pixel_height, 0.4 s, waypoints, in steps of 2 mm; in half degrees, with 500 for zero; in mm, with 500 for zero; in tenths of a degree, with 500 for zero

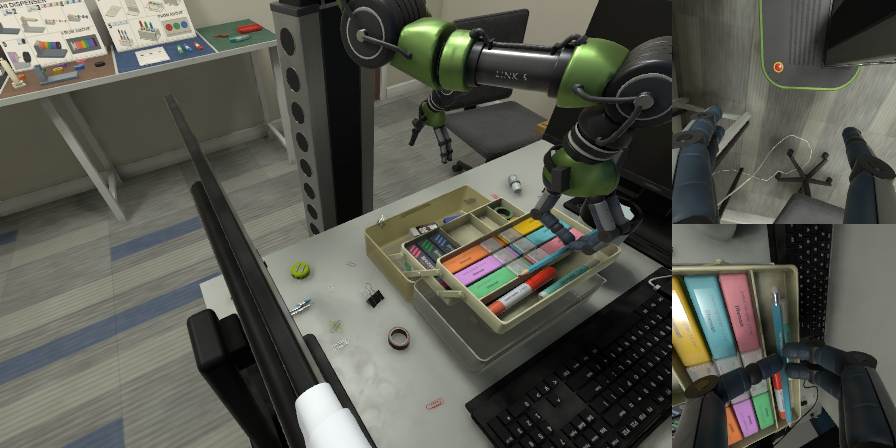R 328 395 353, 15 93 -35, 46 -37 -80, 0, tips 0 -9 128, 12 7 131, -12 7 131. L 259 595 974, 1 100 -6, -58 5 81, 126, tips 0 75 145, 12 -74 147, -12 -74 147. Base. Camera 1328, -4 68 73, 100 6 0

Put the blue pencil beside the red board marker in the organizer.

R572262454524501513501t500503499i500498499m500498499 L428149366 B500500500
